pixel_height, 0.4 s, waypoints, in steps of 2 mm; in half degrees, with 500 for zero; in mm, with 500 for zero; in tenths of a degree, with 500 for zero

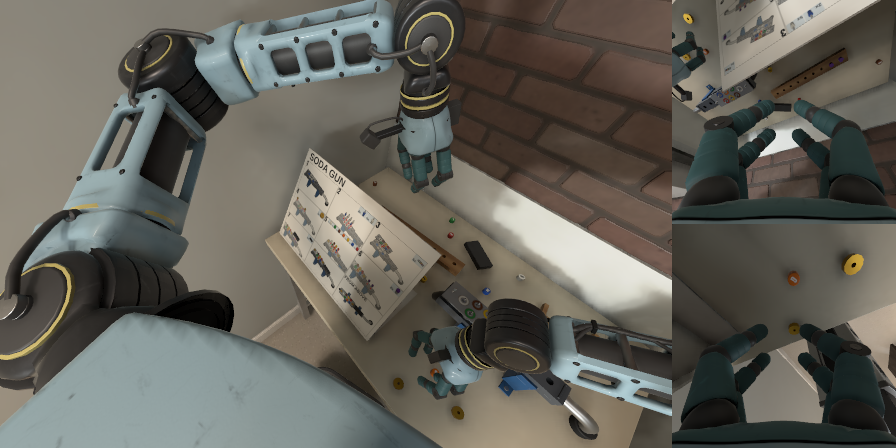R 179 546 63, -24 97 -4, 17 0 -99, 32, tips 19 -24 131, 19 24 131, -19 24 131, -19 -24 131. L 153 286 323, 27 96 5, -17 0 99, 19, tips 19 18 131, 19 -18 131, -19 -17 131, -19 17 131. Base. Camera 1496, 0 80 60, 100 0 0

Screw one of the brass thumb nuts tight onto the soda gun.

R398387459496457511501t500500500m500501500r500499500 L421175605500500500501t500500500i500500500m500500500r500500500 B500500500
